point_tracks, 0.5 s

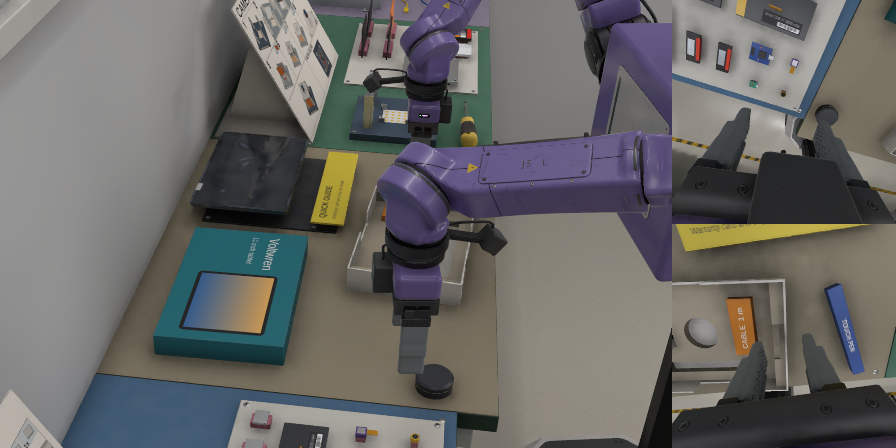R 140 -110 1659, -4 84 55, 6 -55 84, 41. L 84 134 1136, -3 83 55, -2 -55 83, 74. Base. Camera 919, 3 -83 -55
0: (423.5, 94.4, 1.594)
1: (417.6, 167.4, 1.634)
2: (417.2, 149.7, 1.685)
10: (414.5, 254.1, 1.069)
11: (403.5, 312.5, 1.175)
12: (410.4, 365.3, 1.096)
base: (0.000, 0.000, 0.000)

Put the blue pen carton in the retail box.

0: (429.1, 82.2, 1.636)
1: (426.5, 153.6, 1.677)
2: (421.0, 136.5, 1.727)
10: (414.4, 253.9, 1.069)
11: (403.3, 312.5, 1.175)
12: (410.2, 365.2, 1.096)
